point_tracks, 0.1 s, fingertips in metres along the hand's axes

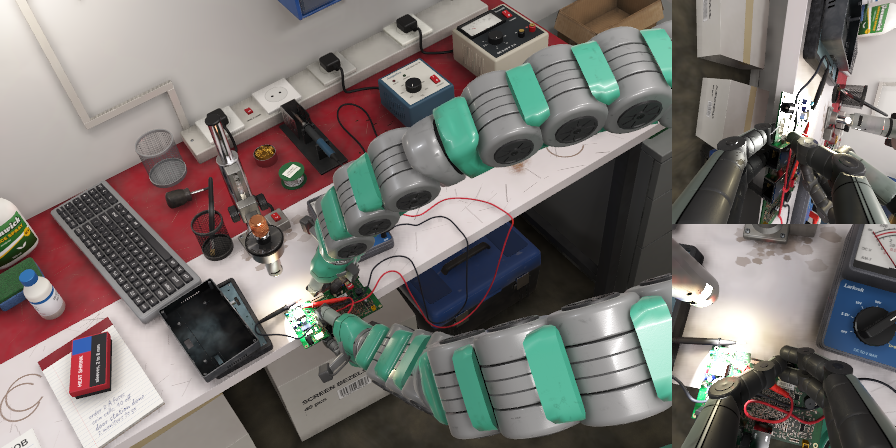R -12 101 1313, -10 42 90, 72 -59 36, 0, tips 0 -5 143, 12 4 146, -12 1 142. L -16 174 1276, -45 -8 89, -48 -82 -31, 0, tips 0 10 144, 12 -4 147, -12 -4 147. Camera 1069, -16 -64 -75
0: (335.2, 254.4, 1.205)
1: (324.0, 284.8, 1.309)
2: (332.4, 277.7, 1.317)
3 thumb: (0.000, -0.005, 0.143)
4 index: (0.012, 0.004, 0.146)
5 middle: (-0.012, 0.001, 0.142)
10: (359.4, 341.7, 1.169)
11: (322.5, 321.7, 1.273)
12: (328.3, 330.9, 1.279)
13 thumb: (0.000, 0.010, 0.144)
14 index: (0.012, -0.004, 0.147)
15 middle: (-0.012, -0.004, 0.147)

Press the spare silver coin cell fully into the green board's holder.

0: (336.5, 259.1, 1.212)
1: (324.9, 288.5, 1.317)
2: (333.3, 281.4, 1.324)
3 thumb: (0.000, -0.006, 0.144)
4 index: (0.012, 0.003, 0.146)
5 middle: (-0.012, 0.005, 0.146)
10: (359.0, 341.2, 1.170)
11: (322.3, 321.5, 1.274)
12: (328.1, 330.7, 1.280)
13 thumb: (0.000, -0.011, 0.132)
14 index: (0.012, 0.016, 0.136)
15 middle: (-0.012, 0.015, 0.136)
